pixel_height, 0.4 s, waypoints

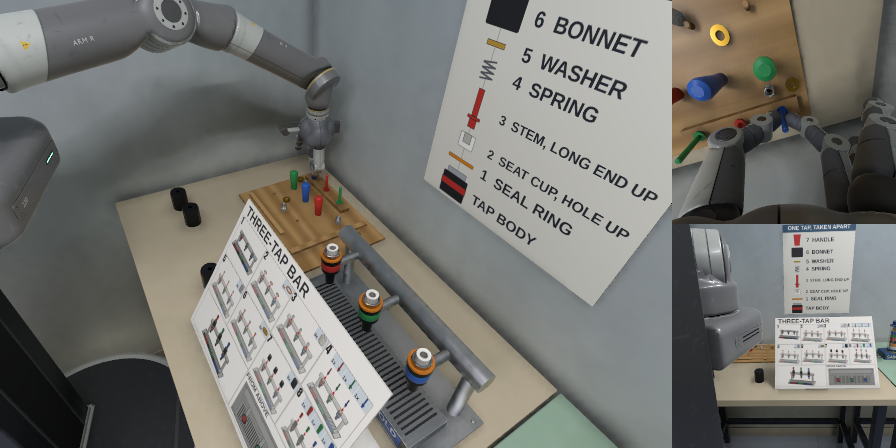R -26 642 1015, -2 99 10, -24 -10 96, 3, tips 0 -15 176, 30 109 170, 0 11 178, -30 108 169. Camera 703, 4 65 76, 100 -6 0

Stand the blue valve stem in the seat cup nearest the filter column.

R314157097500500500497t500508497i500496502m500489495r500488506
